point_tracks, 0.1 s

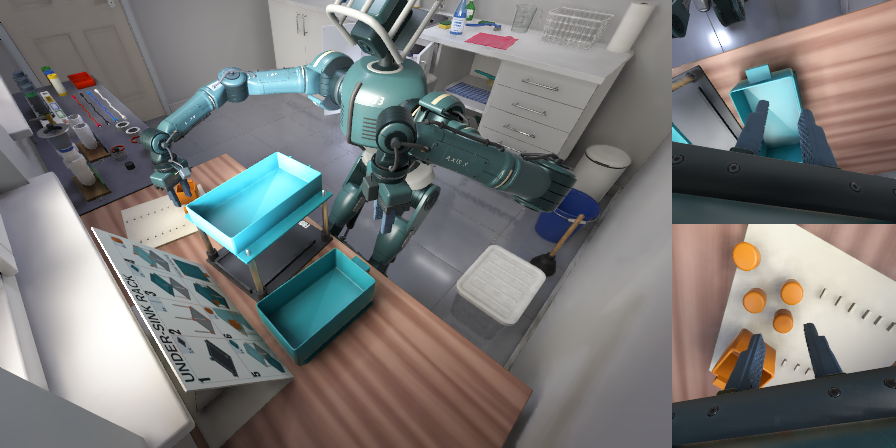R -499 -84 1019, 0 70 71, -34 67 -66, 42. L 98 -7 658, 1 70 72, 26 69 -67, 33. Base. Camera 742, 0 -70 -71
0: (167.4, 166.6, 0.933)
1: (187.8, 191.4, 1.039)
2: (175.2, 203.2, 0.998)
10: (388.0, 173.5, 0.572)
11: (386.4, 228.7, 0.640)
12: (377.2, 211.5, 0.676)
base: (0.000, 0.000, 0.000)

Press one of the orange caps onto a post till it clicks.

0: (167.6, 166.8, 0.934)
1: (187.9, 191.6, 1.040)
2: (175.4, 203.4, 0.999)
10: (388.0, 173.5, 0.572)
11: (386.4, 228.6, 0.640)
12: (377.1, 211.5, 0.676)
